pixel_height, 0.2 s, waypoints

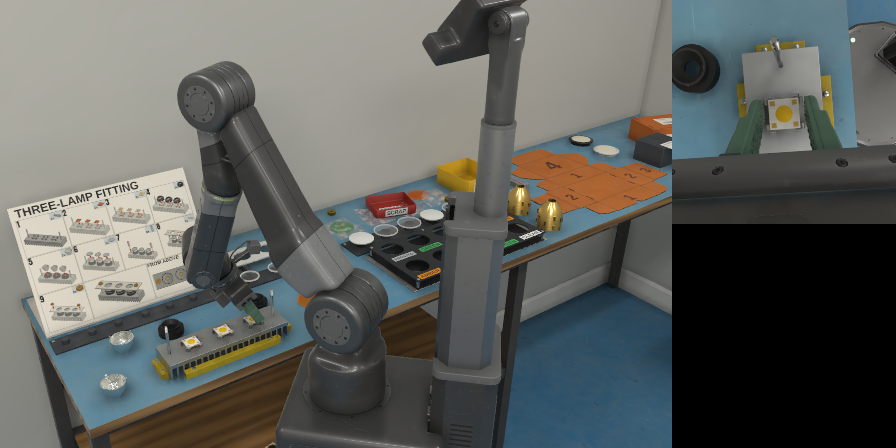R -189 909 1336, 39 88 26, 55 0 -83, 37. Base. Camera 975, 0 46 89, 100 1 0

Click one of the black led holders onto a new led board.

R265299085497500504521
